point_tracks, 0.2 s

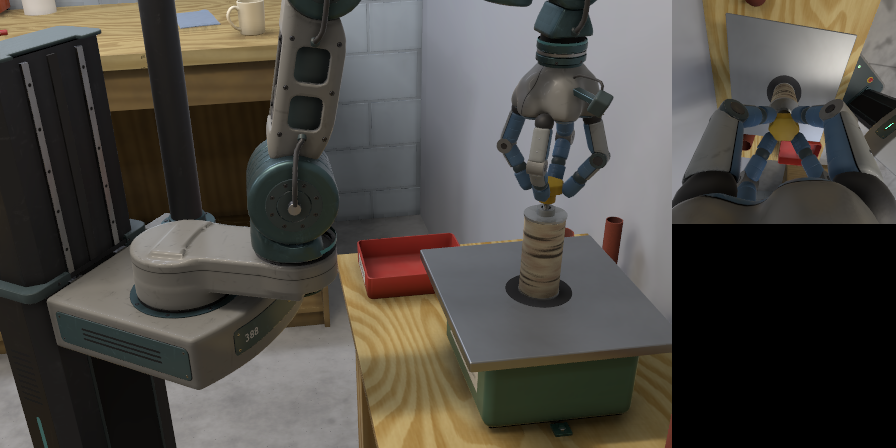R 281 -57 983, 4 89 45, -85 -20 48, 35, tips 0 -27 157, 27 0 157, 0 27 157, -27 0 157. Base. Camera 712, -4 -90 -44
0: (556.3, 91.7, 0.929)
1: (568.6, 183.8, 0.970)
2: (527.5, 176.5, 0.996)
3: (0.000, -0.027, 0.157)
4: (0.027, 0.000, 0.157)
5: (0.000, 0.027, 0.157)
6: (-0.027, 0.000, 0.157)
base: (0.000, 0.000, 0.000)

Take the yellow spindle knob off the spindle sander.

0: (556.9, 84.1, 0.924)
1: (563.2, 176.2, 0.968)
2: (533.6, 170.9, 0.987)
3: (0.000, -0.018, 0.153)
4: (0.012, 0.000, 0.150)
5: (0.000, 0.011, 0.150)
6: (-0.011, 0.000, 0.150)
